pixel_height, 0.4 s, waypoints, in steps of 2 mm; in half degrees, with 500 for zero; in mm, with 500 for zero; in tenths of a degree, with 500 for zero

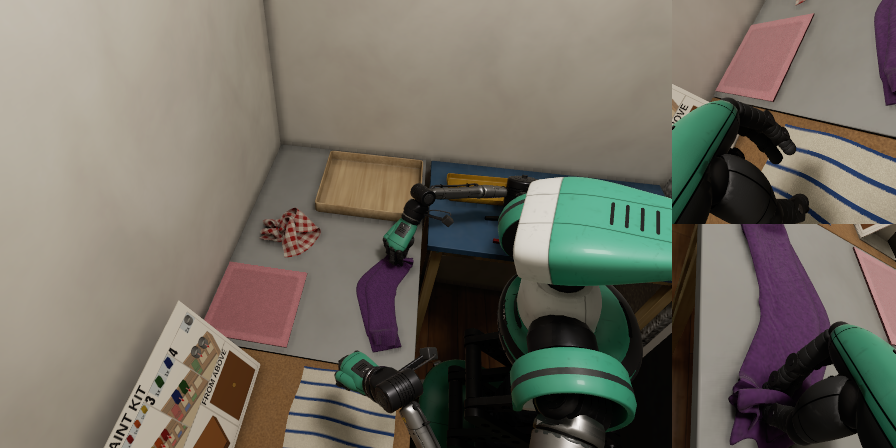R 193 1042 817, 1 100 0, -66 1 -75, 4, tips 17 34 125, 26 51 126, 9 54 125, -10 40 59, -21 39 54. L 51 913 377, 0 100 1, 63 1 -78, 36, tips 15 -21 124, 24 -73 125, 6 -73 125, -10 -40 66, -21 -39 59. Base. Camera 1861, 0 73 68, 100 0 0

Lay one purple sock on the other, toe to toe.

R393256438500494500496t503539481i492481491m495484491r500502497l500501498 L360382474500500500499t500500500i500500500m500499500r500500501l500500500 B500500500
